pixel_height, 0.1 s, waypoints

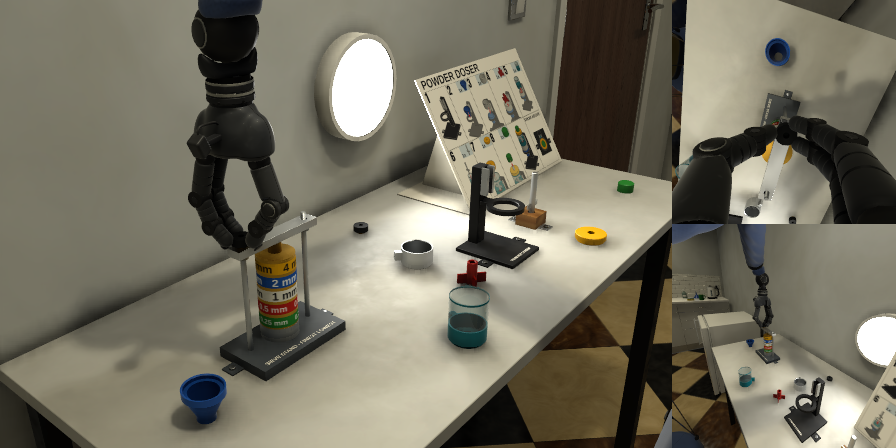R -136 399 871, -1 100 0, -87 0 49, 16, tips 0 -20 176, 15 15 177, -15 21 178. Base. Camera 604, -1 41 91, 100 2 0

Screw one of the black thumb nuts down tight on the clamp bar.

R241230206500501500499t500499500i500501500m500501500 B500500500
